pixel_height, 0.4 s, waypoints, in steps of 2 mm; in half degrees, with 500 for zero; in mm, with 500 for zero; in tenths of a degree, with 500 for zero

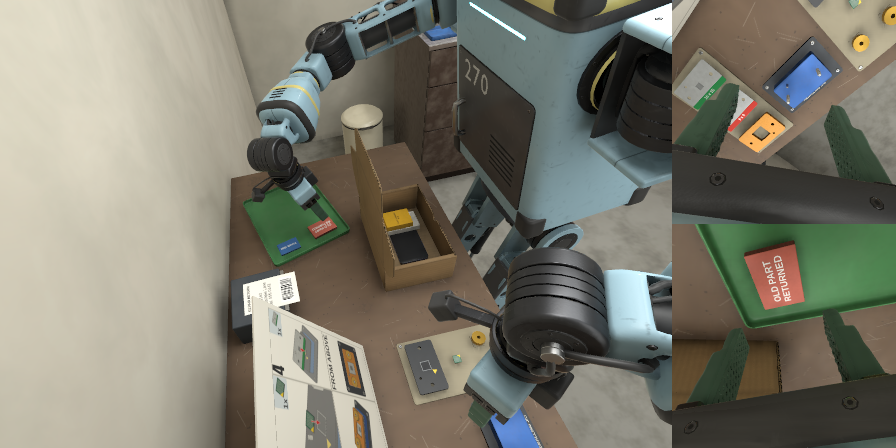R -121 617 625, 30 94 17, -51 0 86, 61. L 145 480 140, 1 100 -1, 74 0 67, 70. Base. Camera 1505, -8 74 67, 99 11 0

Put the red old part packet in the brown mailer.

R319225409 B500500500
